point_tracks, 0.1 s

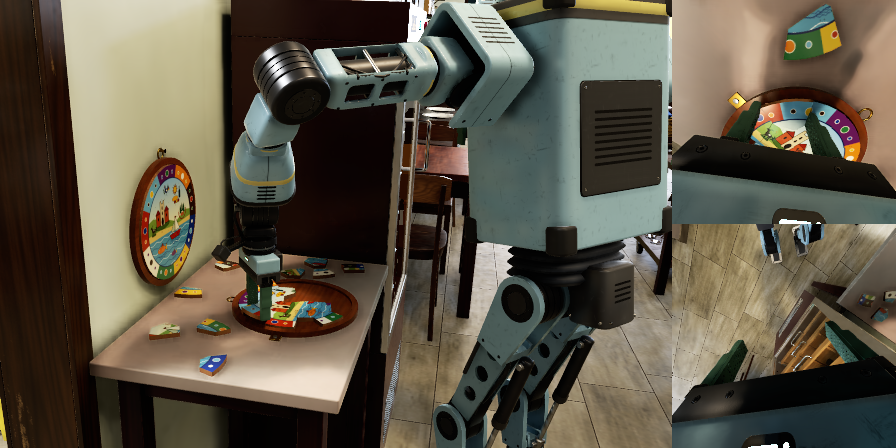R 360 -215 1538, -4 95 30, -85 13 -52, 110. L -155 167 1231, -4 95 30, -45 -28 85, 63. Base. Camera 569, 4 -95 -30
0: (483.4, 88.8, 1.502)
1: (496.6, 136.1, 1.571)
2: (459.0, 139.0, 1.504)
10: (257.7, 249.8, 1.195)
11: (250.8, 298.0, 1.266)
12: (265.1, 314.3, 1.196)
base: (0.000, 0.000, 0.000)

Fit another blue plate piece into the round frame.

10: (258.5, 249.8, 1.196)
11: (251.8, 298.3, 1.265)
12: (265.5, 314.0, 1.198)
